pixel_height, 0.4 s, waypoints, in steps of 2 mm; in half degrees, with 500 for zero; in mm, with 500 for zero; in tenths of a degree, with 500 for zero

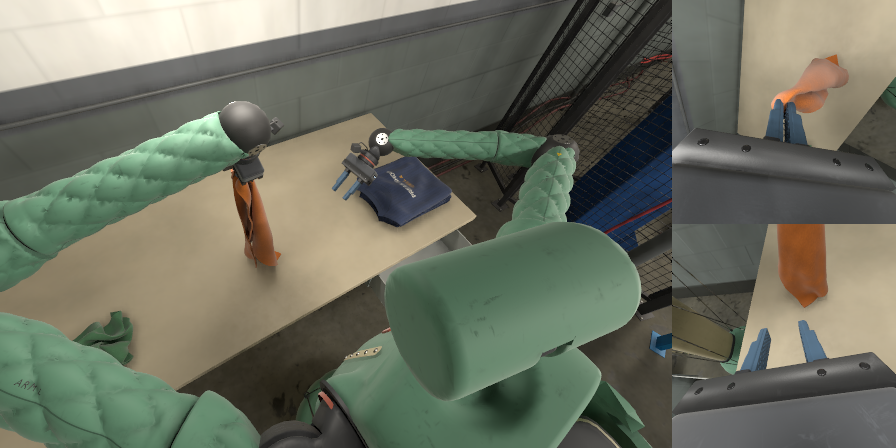R 86 771 661, -59 58 -57, -70 0 72, 40. L -178 534 506, -26 89 39, 50 47 -73, 4. Base. Camera 1828, 7 82 57, 100 -9 0

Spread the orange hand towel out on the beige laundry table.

R340191528500500500500 L238170646500500500496 B500500500
